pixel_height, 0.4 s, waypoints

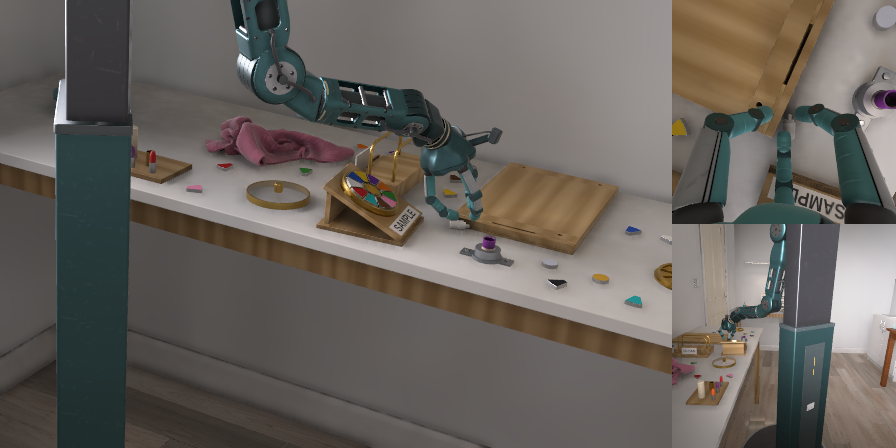R 300 723 1881, 42 91 4, -47 26 -84, 30, tips 0 -24 153, 21 12 152, -19 11 151. Base. Camera 761, 3 38 92, 100 -9 0

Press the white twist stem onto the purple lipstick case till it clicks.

R464211035499500500506t500501500i500500500m492505504 B500500500
